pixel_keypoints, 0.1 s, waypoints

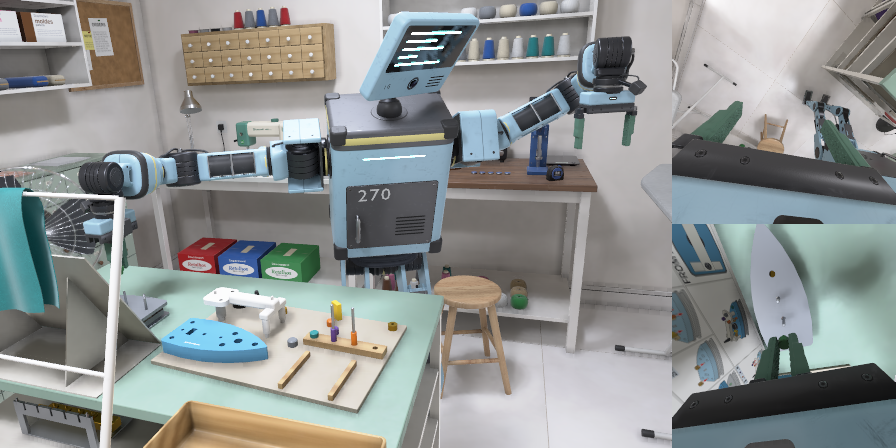R -505 95 1196, 6 95 31, 36 -31 88, 14. L 651 -199 1254, 5 95 31, -100 7 -5, 110. Base. Camera 1460, -5 -95 -31

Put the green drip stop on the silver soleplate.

R253506530260579534266574524 L769302500738380500789374500 B500500500
